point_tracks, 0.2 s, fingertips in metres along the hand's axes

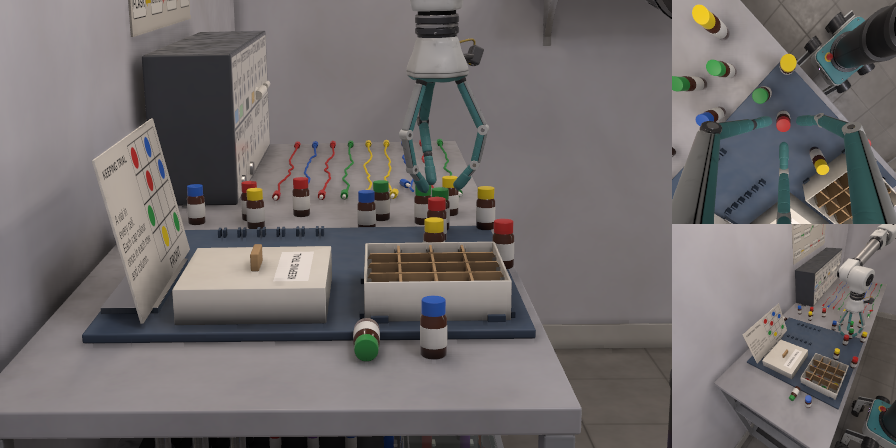R 144 -61 1434, 3 97 25, 23 24 -94, 43, tips 0 -28 199, 25 14 199, -24 14 199. Base. Camera 403, -2 -97 -25
0: (436.0, 95.6, 1.404)
1: (429.6, 175.8, 1.464)
2: (443.8, 184.6, 1.404)
3 thumb: (0.000, -0.028, 0.199)
4 index: (0.025, 0.014, 0.199)
5 middle: (-0.024, 0.014, 0.199)
base: (0.000, 0.000, 0.000)

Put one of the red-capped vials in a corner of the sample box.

0: (435.8, 100.9, 1.406)
1: (429.9, 181.4, 1.462)
2: (442.4, 189.3, 1.410)
3 thumb: (0.000, -0.024, 0.199)
4 index: (0.021, 0.012, 0.199)
5 middle: (-0.020, 0.012, 0.199)
